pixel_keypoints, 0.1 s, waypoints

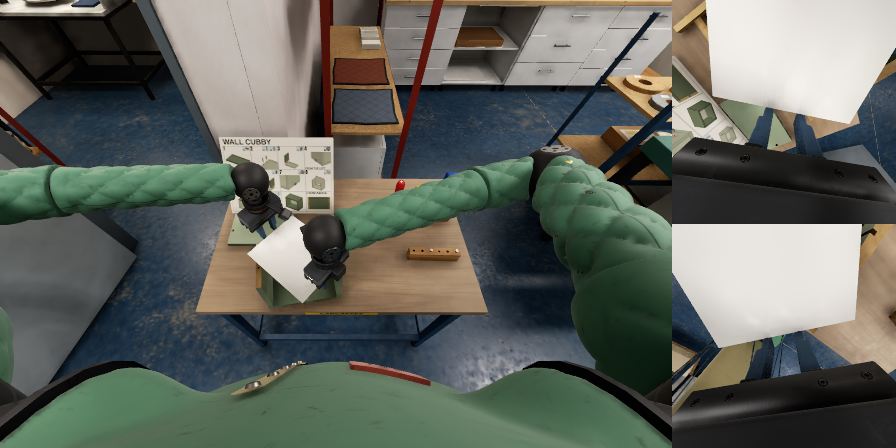R -20 146 680, 1 58 81, 64 -63 44, 30. L -202 20 768, -1 57 82, -65 62 -44, 30. Base. Head 0 54. Camera 857, 0 -57 -82

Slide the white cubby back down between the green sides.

R490548501484590501497570501 L422472498427516501438503496 B500500500 E499499
